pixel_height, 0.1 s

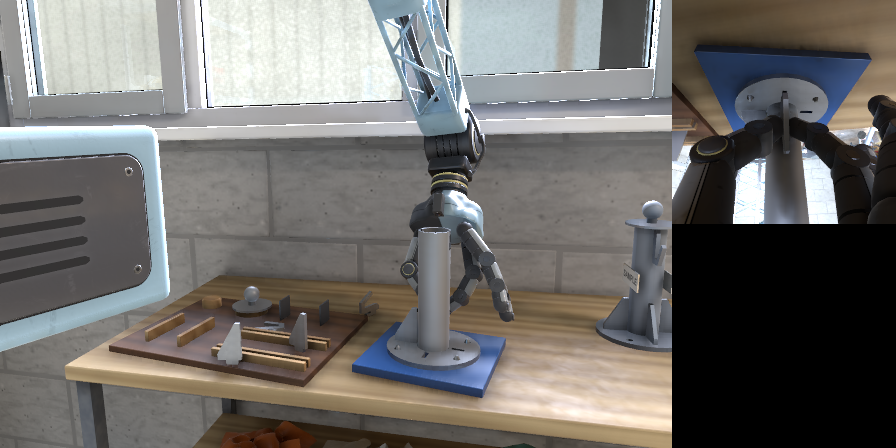R 153 264 774, -17 85 -50, 91 -6 -41, 0, tips 0 -11 175, 30 95 176, 0 11 177, -30 95 176. Camera 340, 0 18 98, 100 2 0

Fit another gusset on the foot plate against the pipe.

R439300076500500500500t500518491i500500500m500471485r500500500
